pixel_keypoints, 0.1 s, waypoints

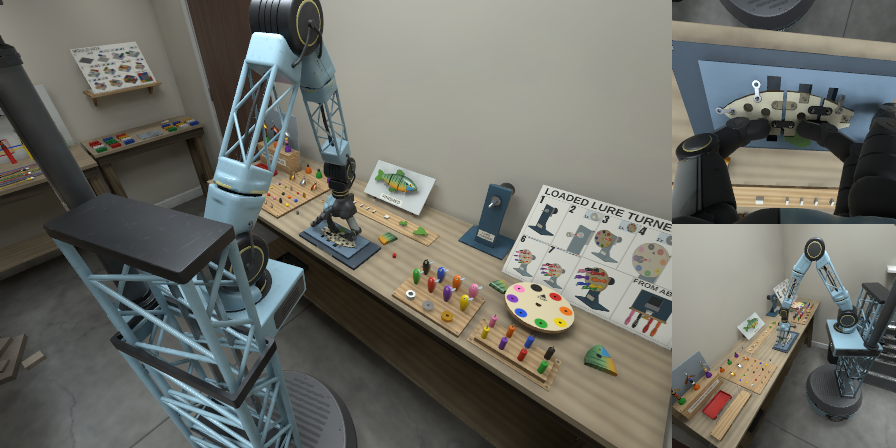R 21 40 1198, 3 80 60, -73 -39 56, 32, tips 0 -29 158, 30 121 160, 0 26 160, -30 122 159. Base. Camera 773, -4 -81 -59

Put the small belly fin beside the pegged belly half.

R507469496514514494502503498t500500500i500504497m500500500r500503497 B500500500
